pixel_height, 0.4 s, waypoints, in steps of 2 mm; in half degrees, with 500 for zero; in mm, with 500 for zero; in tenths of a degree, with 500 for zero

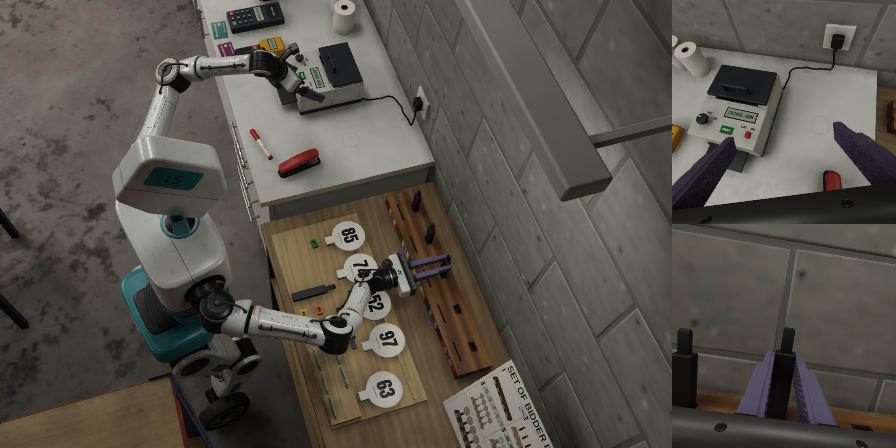R 413 1931 922, 96 0 30, 30 0 -96, 25. L -22 1697 1415, 48 79 39, 63 0 -78, 128. Base. Camera 2058, 4 88 48, 100 -4 0

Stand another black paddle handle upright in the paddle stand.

R443264059500500501475 L306083181 B500500500
